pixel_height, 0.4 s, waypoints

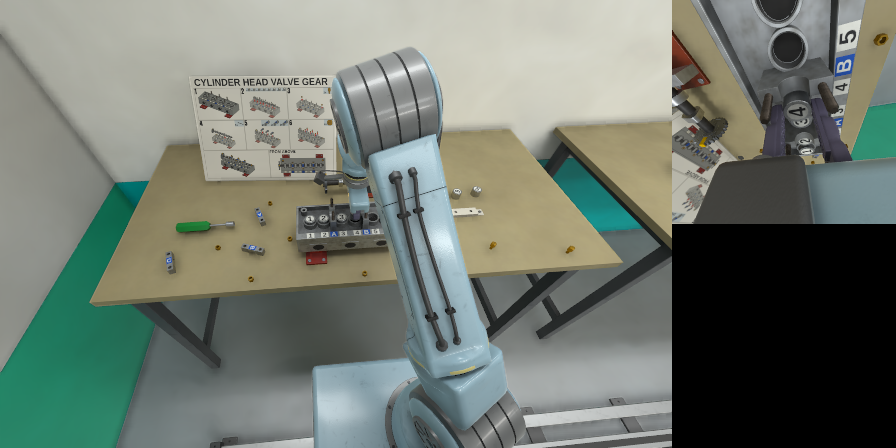R 50 558 533, 0 100 0, 7 0 -100, 27. Base. Camera 672, 0 76 64, 100 0 0

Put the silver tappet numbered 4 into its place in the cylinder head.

R354208103500500500490 B500500500
